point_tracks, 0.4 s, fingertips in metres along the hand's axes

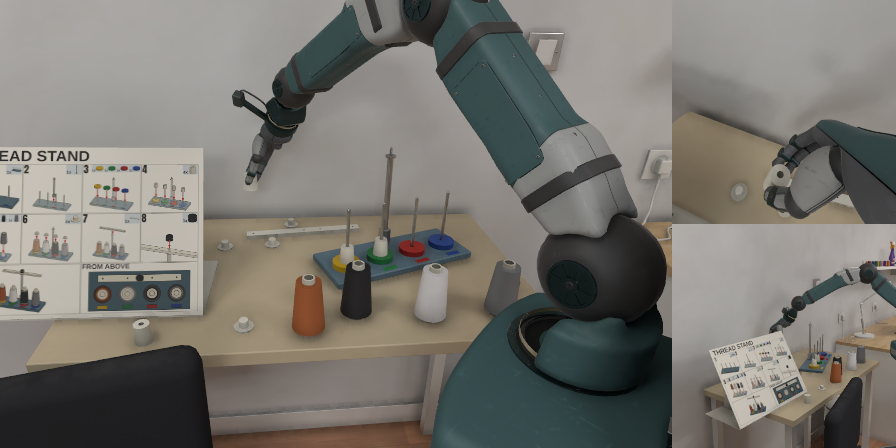R -179 -99 1002, -43 87 22, -2 -25 97, 22, tips 15 29 124, 24 65 125, 7 67 125. Base. Camera 1309, 3 -90 -44
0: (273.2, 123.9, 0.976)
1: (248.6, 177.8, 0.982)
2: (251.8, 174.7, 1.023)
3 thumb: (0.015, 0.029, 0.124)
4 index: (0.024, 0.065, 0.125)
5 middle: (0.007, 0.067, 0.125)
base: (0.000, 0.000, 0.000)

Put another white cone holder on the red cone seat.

0: (323.4, 104.9, 0.951)
1: (296.4, 158.9, 0.969)
2: (298.9, 157.5, 0.996)
3 thumb: (0.016, 0.033, 0.123)
4 index: (0.024, 0.063, 0.124)
5 middle: (0.006, 0.065, 0.124)
